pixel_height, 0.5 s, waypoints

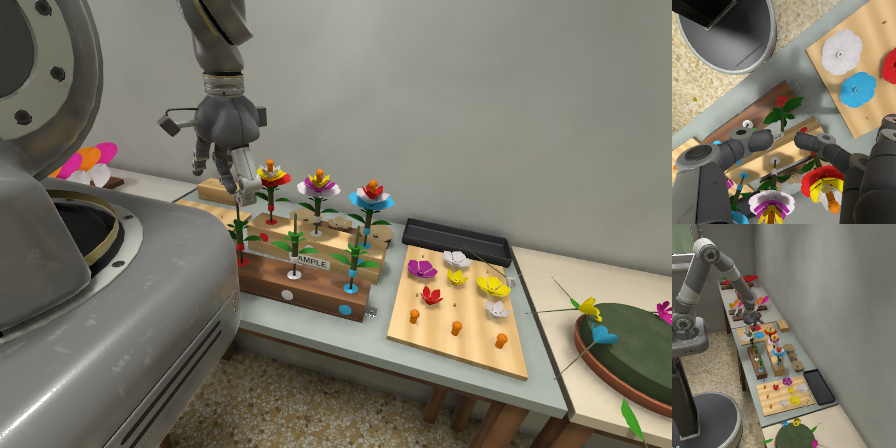R -162 256 540, 2 100 4, -60 -2 80, 25, tips 0 -25 158, 30 124 158, 0 23 160, -30 125 157. Base. Camera 451, 4 49 87, 100 -8 0

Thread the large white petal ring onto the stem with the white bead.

R235186212499500500499t500500500i500502498m500500500r500500500 B500500500
